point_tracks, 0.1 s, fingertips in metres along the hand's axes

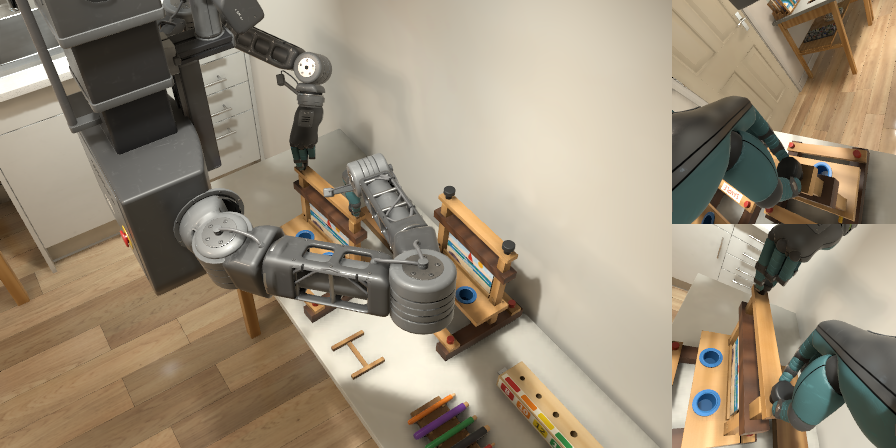R 39 -38 1469, 3 67 74, -15 -73 67, 9, tips 11 32 123, 15 66 125, 6 45 62, -10 43 55. L -80 -153 1579, 4 68 74, 19 -73 66, 11, tips 16 -29 124, 15 -64 125, 7 -45 63, -10 -43 56. Base. Camera 1366, -3 -68 -73
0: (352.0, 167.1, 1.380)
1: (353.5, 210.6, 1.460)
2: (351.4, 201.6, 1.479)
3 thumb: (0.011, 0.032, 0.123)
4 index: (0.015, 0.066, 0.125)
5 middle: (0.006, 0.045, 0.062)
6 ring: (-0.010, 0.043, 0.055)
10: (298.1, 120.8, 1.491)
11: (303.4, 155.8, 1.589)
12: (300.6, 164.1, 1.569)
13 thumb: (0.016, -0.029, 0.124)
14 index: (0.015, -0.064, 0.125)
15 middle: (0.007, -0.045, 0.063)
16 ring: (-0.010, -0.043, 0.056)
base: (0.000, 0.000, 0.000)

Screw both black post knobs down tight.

0: (352.1, 166.6, 1.381)
1: (353.5, 208.9, 1.462)
2: (351.8, 202.6, 1.476)
3 thumb: (0.026, 0.073, 0.100)
4 index: (0.026, 0.019, 0.098)
5 middle: (0.006, 0.044, 0.063)
10: (298.0, 120.8, 1.491)
11: (302.9, 157.2, 1.586)
12: (300.9, 162.6, 1.572)
13 thumb: (0.018, -0.055, 0.114)
14 index: (0.020, -0.038, 0.114)
16 ring: (-0.010, -0.042, 0.056)
